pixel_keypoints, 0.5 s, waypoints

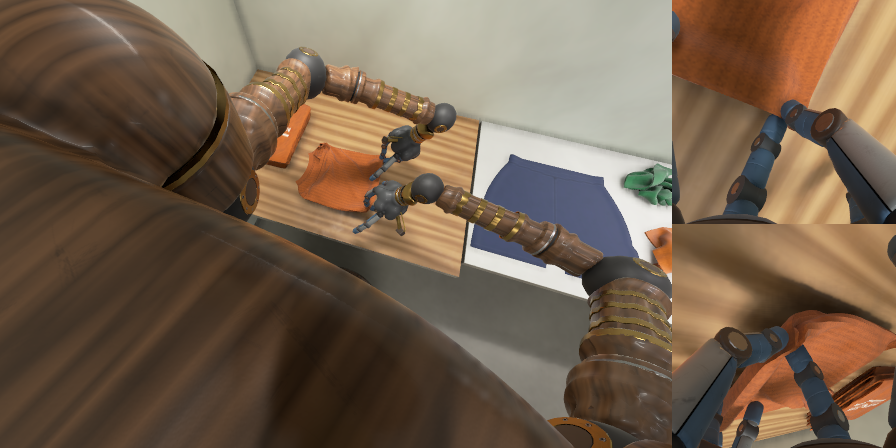R 135 -68 858, -38 9 92, -76 -60 -26, 2, tips 0 -8 179, 115 0 177, 0 14 181, -116 0 177. L 204 -274 929, -40 15 90, -77 -59 -24, 0, tips 0 10 182, 116 0 177, 0 -9 183, -116 0 177. Base. Head 38 70. Camera 1655, 0 -33 -94

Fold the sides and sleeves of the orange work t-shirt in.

R553461494535472493533470496t500525483i500500500m500460471r500500500 L567378494546397495549401495t500468479i500500500m500543469r500500500 B500500500
